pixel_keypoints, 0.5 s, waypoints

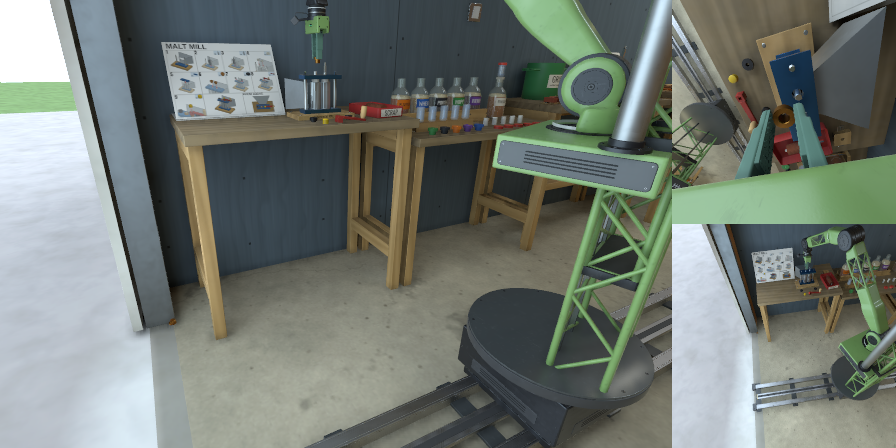R -69 -609 1414, -1 92 40, -44 -36 82, 25. Base. Camera 1018, 1 -92 -40

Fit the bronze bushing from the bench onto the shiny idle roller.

R478210519480263526477263512 B500500500
